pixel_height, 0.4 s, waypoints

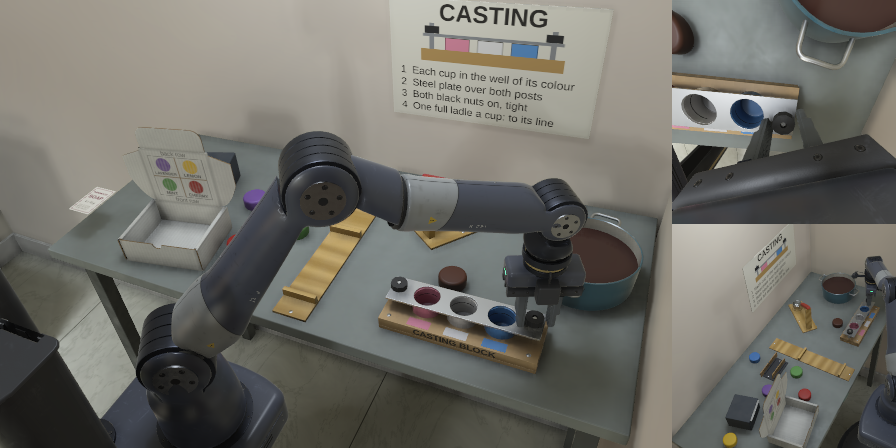R 250 754 657, -1 100 0, 100 1 -6, 37. Base. Camera 824, -6 62 78, 99 10 0

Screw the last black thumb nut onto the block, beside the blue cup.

R534317069500400499500 B500500500
